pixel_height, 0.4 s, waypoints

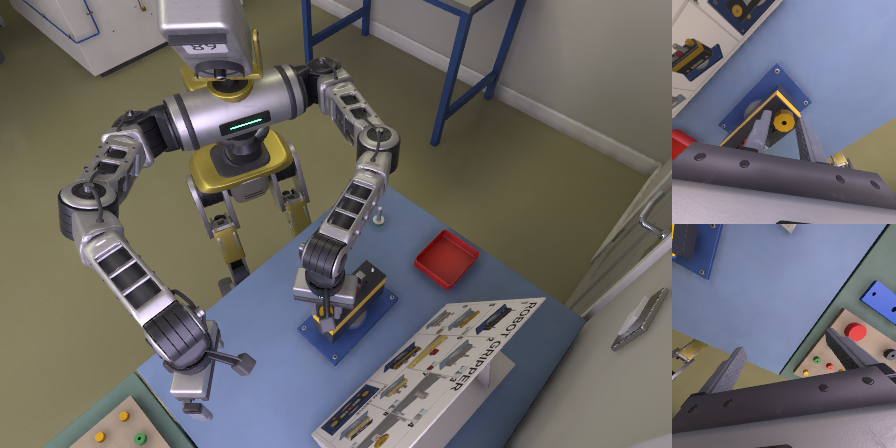R -211 772 227, 0 100 0, -1 0 -100, 110. L -17 825 377, 0 100 0, -99 0 17, 35. Base. Camera 965, 0 81 58, 100 0 0

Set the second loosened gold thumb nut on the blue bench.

R210377193 L325309140500610500500 B500500500
